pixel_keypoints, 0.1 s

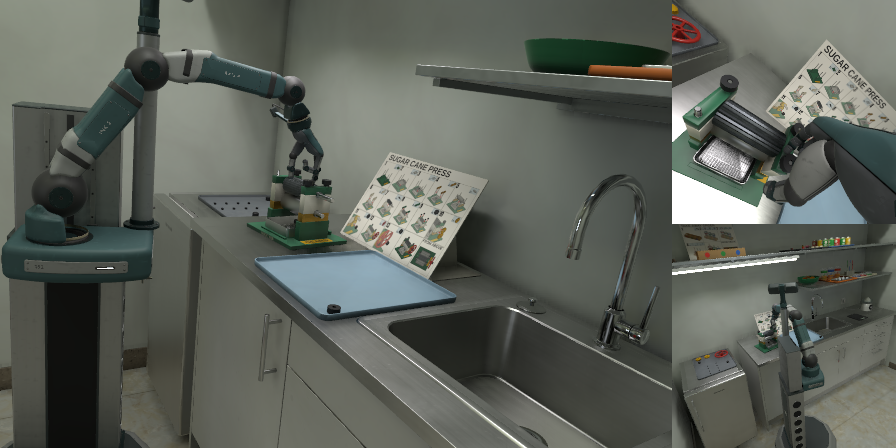R -99 -130 1531, -33 93 13, 83 23 51, 29, tips 15 21 124, 13 87 125, 7 43 74. Base. Camera 1371, 12 -96 -25

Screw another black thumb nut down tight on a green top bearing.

R480367501459426502472432499t499500500i502487500m500500500 B500500500
